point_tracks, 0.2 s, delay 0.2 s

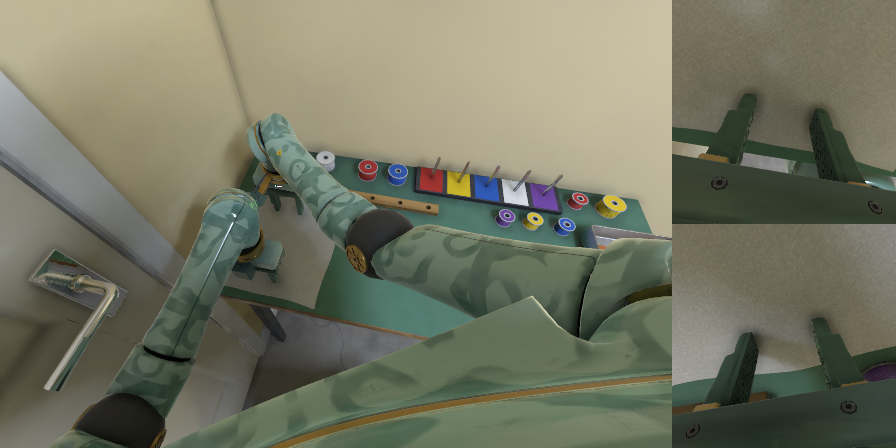R -113 -41 714, 0 54 84, -98 -18 12, 46. L -155 104 621, 0 54 84, 98 18 -12, 46. Base. Head -20 57. Camera 595, 0 -54 -84
0: (280.1, 172.0, 0.613)
1: (301.4, 208.5, 0.711)
2: (274.9, 203.7, 0.718)
10: (246.0, 245.4, 0.520)
11: (275.7, 276.0, 0.617)
12: (245.9, 269.8, 0.625)
base: (0.000, 0.000, 0.000)
head: (-0.353, 1.001)

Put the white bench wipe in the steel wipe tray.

0: (280.5, 173.6, 0.618)
1: (301.5, 209.6, 0.715)
2: (275.2, 204.9, 0.723)
10: (246.8, 247.3, 0.524)
11: (276.2, 277.3, 0.621)
12: (246.6, 271.1, 0.629)
head: (-0.354, 1.001)
